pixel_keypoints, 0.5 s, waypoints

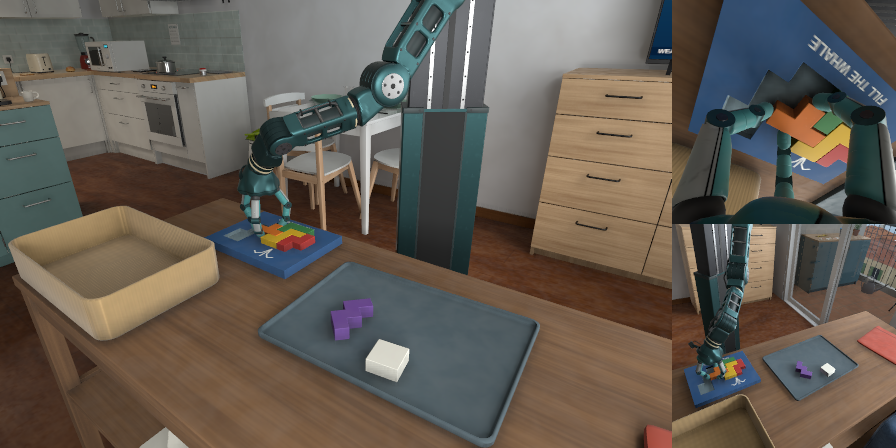R -179 7 1041, 2 91 42, 83 22 -52, 47, tips 0 -24 153, 40 23 152, -22 13 152. Base. Camera 475, -2 -91 -42

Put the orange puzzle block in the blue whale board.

R422434497412495506442511490t500484499i515508499m489506498 B500500500
